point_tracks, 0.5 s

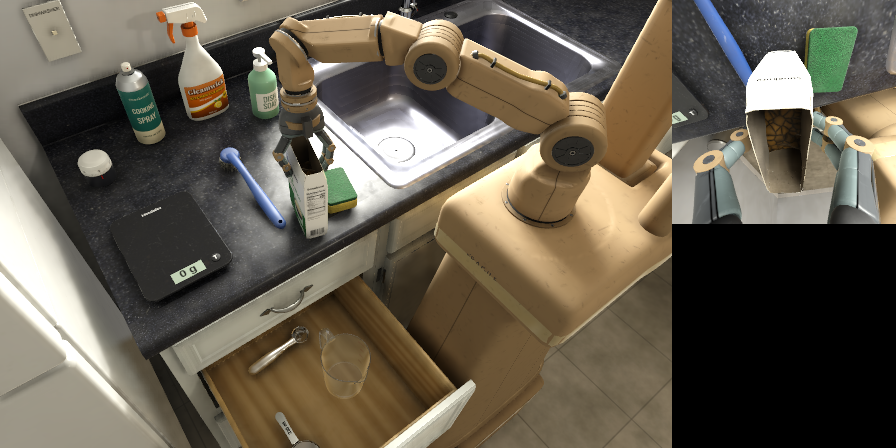R -55 -106 878, 4 74 67, 94 -26 23, 50, tips 0 -33 122, 10 32 123, -10 31 123. Camera 1224, 1 -63 -78
0: (299.0, 106.1, 0.797)
1: (286.7, 169.8, 0.870)
2: (323.2, 160.7, 0.886)
3: (0.000, -0.033, 0.122)
4: (0.010, 0.032, 0.123)
5: (-0.010, 0.031, 0.123)

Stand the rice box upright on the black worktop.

0: (299.5, 99.1, 0.779)
1: (282.0, 165.9, 0.850)
2: (328.9, 154.3, 0.870)
3: (0.000, -0.041, 0.122)
4: (0.010, 0.040, 0.123)
5: (-0.010, 0.041, 0.123)
